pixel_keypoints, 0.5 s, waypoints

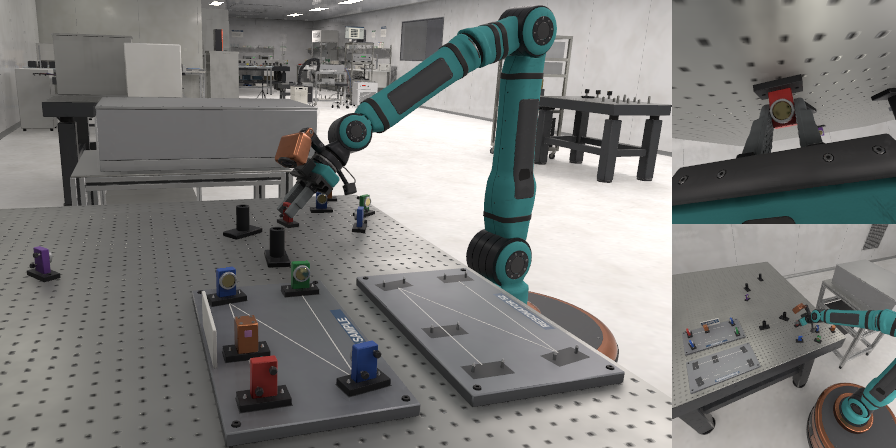R -106 -31 1316, -61 77 -20, 55 24 -80, 26. Base. Camera 354, 3 -96 -26

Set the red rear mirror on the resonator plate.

R486395491450456482454459497
